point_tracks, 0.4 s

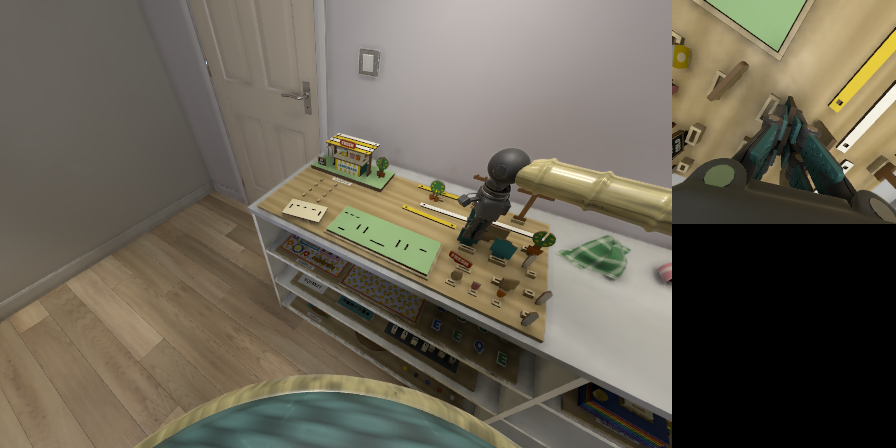R 418 26 778, 0 72 70, 28 -67 69, 5. Base. Head 9 44. Camera 630, 0 -72 -69
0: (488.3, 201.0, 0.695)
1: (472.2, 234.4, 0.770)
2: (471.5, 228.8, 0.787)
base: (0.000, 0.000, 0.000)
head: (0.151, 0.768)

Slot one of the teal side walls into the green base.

0: (487.4, 192.6, 0.677)
1: (470.7, 227.0, 0.753)
2: (470.6, 222.6, 0.767)
head: (0.153, 0.768)
